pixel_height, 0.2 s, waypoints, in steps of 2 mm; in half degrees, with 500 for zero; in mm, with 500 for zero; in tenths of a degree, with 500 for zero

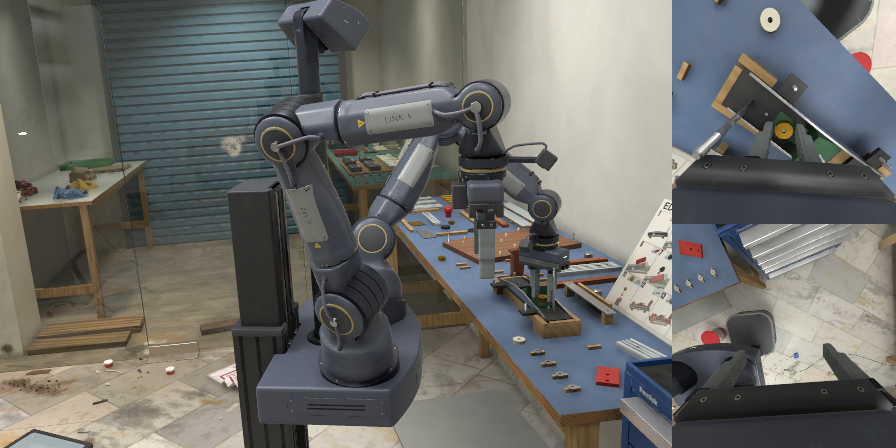R 202 286 906, 0 100 0, -15 0 -99, 110. L 474 570 1476, 0 100 0, -63 0 77, 32. Base. Camera 1499, -1 24 97, 100 6 0

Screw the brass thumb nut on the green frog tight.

R483256606500500500500 L542293464500432500499 B501500500
